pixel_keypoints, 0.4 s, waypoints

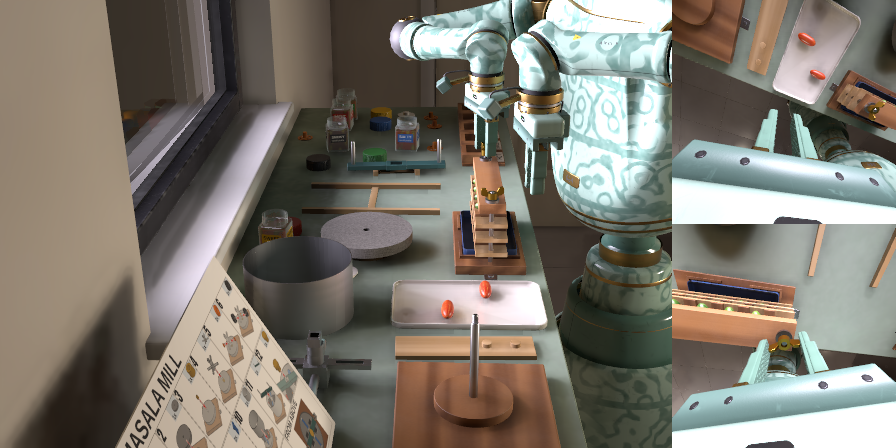R 302 -157 1847, 5 91 40, -26 -38 89, 41. L 311 -64 1433, 3 91 41, -8 -41 91, 20. Base. Camera 774, -4 -92 -40

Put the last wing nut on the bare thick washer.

R647299501640390505653379496 L700328500 B500500500
